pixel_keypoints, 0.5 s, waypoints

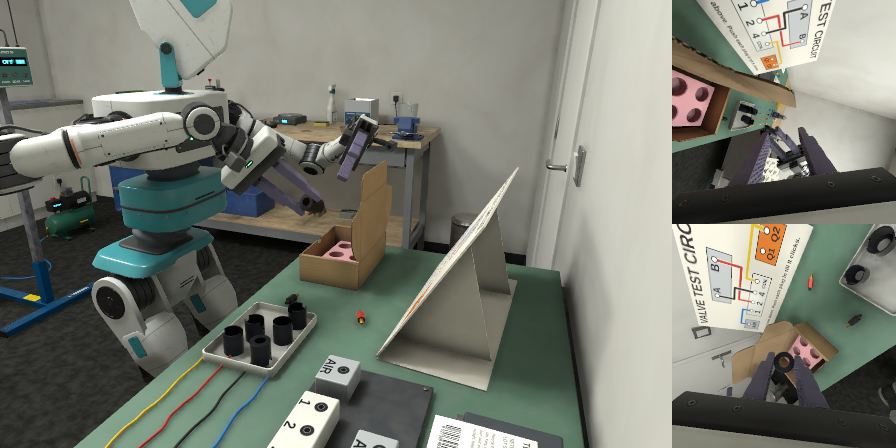R -59 -45 933, 67 51 54, -72 62 31, 34. L 28 -133 1041, -20 50 -85, 39 -75 -53, 52. Base. Camera 479, 0 -94 -33

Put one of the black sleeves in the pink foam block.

R432404524487417524476438532 L520383500517393502505428498 B500500500
